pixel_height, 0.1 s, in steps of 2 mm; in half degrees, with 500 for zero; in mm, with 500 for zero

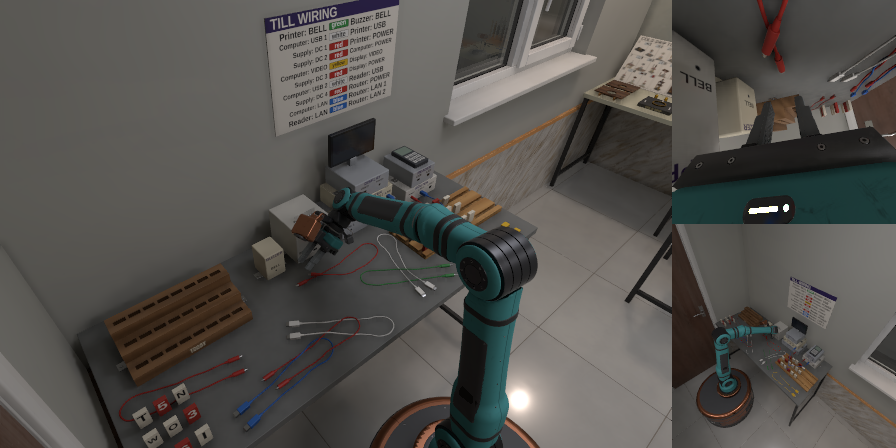R -88 924 916, -60 67 -45, 60 0 -80, 30. Camera 1807, 0 64 77, 100 0 0

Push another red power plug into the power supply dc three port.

R305266434498500502496
